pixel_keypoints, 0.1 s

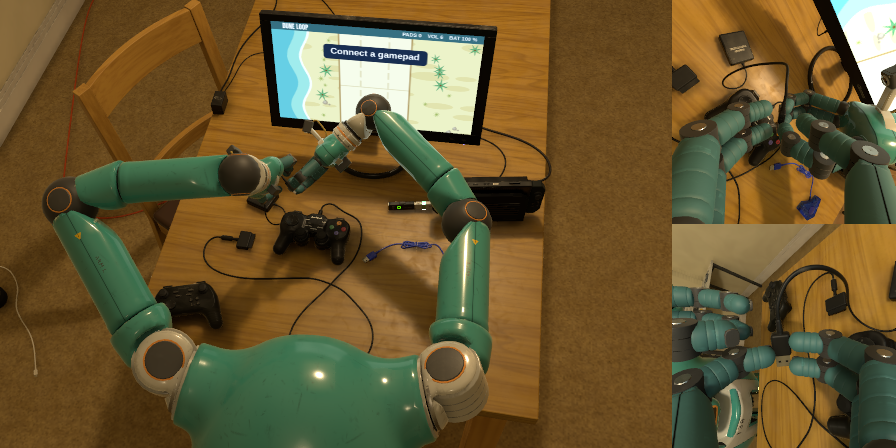R -95 -71 1472, -73 66 19, 13 -13 98, 10, tips 0 -16 129, 12 12 130, -12 12 130. L -114 -90 1430, 21 -3 98, 68 -71 -17, 20, tips 0 19 145, 12 -18 146, -12 -18 146. Base. Camera 2097, -6 -56 -83

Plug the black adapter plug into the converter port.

R495389500453448503455447497t500502499i500496498m500498499 L424429500449423500437441500t500500500i500500500m500500500 B500500500
